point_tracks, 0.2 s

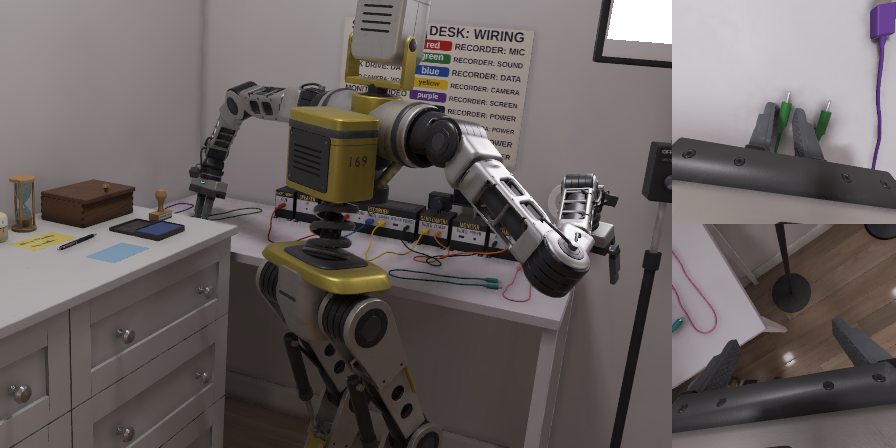R 527 95 1560, 25 78 57, 73 23 -64, 110. L -398 -15 2183, -24 97 6, -76 -23 60, 22. Base. Camera 1346, 8 -96 -26
0: (581.8, 223.9, 1.492)
1: (556.9, 260.1, 1.602)
2: (615.3, 277.0, 1.518)
10: (209.2, 178.2, 2.175)
11: (195.3, 216.2, 2.195)
12: (204.6, 219.4, 2.170)
base: (0.000, 0.000, 0.000)

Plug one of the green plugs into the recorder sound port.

10: (209.2, 178.2, 2.175)
11: (197.7, 217.1, 2.189)
12: (202.2, 218.6, 2.176)
